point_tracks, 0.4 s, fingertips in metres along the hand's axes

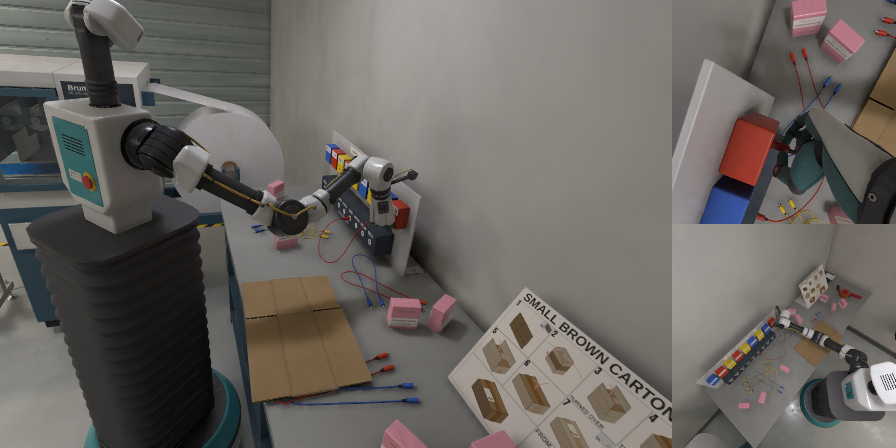R 167 -13 1264, 4 23 97, 15 96 -24, 3, tips 18 34 105, 19 60 108, 7 43 64, -9 41 58, -20 38 54. Base. Camera 764, 9 -88 -47
0: (387.3, 209.8, 1.147)
1: (383.3, 216.0, 1.266)
2: (384.5, 222.3, 1.261)
3 thumb: (0.018, 0.034, 0.105)
4 index: (0.019, 0.060, 0.108)
5 middle: (0.007, 0.043, 0.064)
6 ring: (-0.009, 0.041, 0.058)
7 little: (-0.020, 0.038, 0.054)
base: (0.000, 0.000, 0.000)

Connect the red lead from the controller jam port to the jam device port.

0: (387.1, 209.8, 1.147)
1: (382.9, 214.3, 1.268)
2: (384.7, 224.0, 1.260)
3 thumb: (0.017, 0.025, 0.107)
4 index: (0.017, 0.068, 0.108)
5 middle: (0.007, 0.043, 0.072)
6 ring: (-0.009, 0.040, 0.064)
7 little: (-0.021, 0.039, 0.058)
